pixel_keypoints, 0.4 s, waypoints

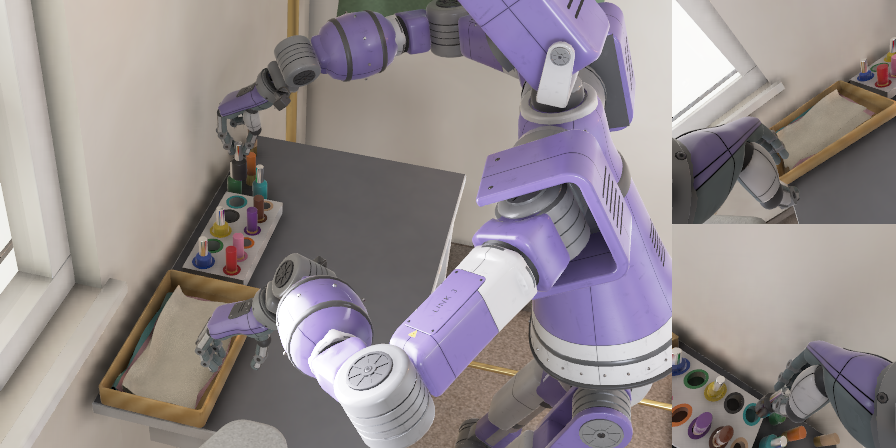R -181 -144 1942, -5 77 63, -97 -20 17, 7, tips 16 34 124, 24 57 125, 7 55 125, -10 43 56. L -150 203 1583, -5 77 64, 97 19 -16, 42, tips 15 -18 124, 21 -75 125, 4 -75 125, -12 -76 122. Base. Camera 1281, 4 -78 -63

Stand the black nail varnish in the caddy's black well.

R391337492397420493387417492t501511497i500495498m499494497r500500500 L400612500422705500380691500t500500501i500500501m500500500r500500500 B500500500
